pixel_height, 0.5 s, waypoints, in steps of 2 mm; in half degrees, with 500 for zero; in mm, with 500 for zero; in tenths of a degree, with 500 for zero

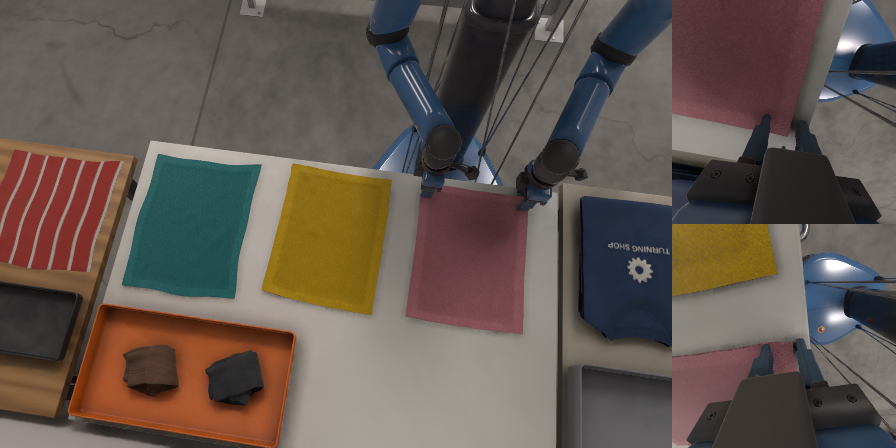R 221 1185 497, 0 100 -4, 14 4 99, 35. L 466 1185 460, 0 100 -4, 14 4 99, 38. Base. Camera 2039, -1 95 32, 100 1 0

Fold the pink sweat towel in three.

R426189427499500501485 L523202427500500500488 B500500500
